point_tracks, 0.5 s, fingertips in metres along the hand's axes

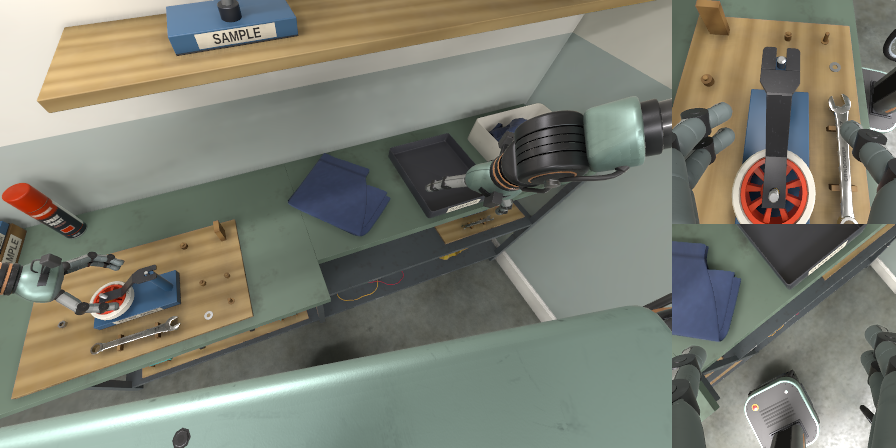R 272 -58 564, 5 14 99, 96 26 -8, 126, tips 0 -75 146, 12 74 147, -12 74 147. L -521 139 633, 62 22 75, 34 79 -51, 89, tips 0 56 146, 12 -50 147, -12 -50 147. Base. Camera 1574, 0 -53 -85
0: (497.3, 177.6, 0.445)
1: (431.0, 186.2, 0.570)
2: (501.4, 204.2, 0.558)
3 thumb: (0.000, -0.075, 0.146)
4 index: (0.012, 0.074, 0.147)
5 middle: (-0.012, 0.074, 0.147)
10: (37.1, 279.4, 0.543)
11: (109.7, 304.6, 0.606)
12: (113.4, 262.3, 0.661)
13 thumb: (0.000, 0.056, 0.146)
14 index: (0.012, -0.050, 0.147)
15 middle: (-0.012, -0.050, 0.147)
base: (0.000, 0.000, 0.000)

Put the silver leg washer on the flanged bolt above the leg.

0: (497.4, 177.5, 0.446)
1: (431.1, 186.1, 0.570)
2: (501.4, 204.2, 0.559)
10: (46.5, 265.1, 0.506)
11: (115.7, 296.0, 0.570)
12: (122.1, 268.1, 0.616)
13 thumb: (0.000, 0.041, 0.140)
14 index: (0.012, -0.026, 0.130)
15 middle: (-0.012, -0.026, 0.131)
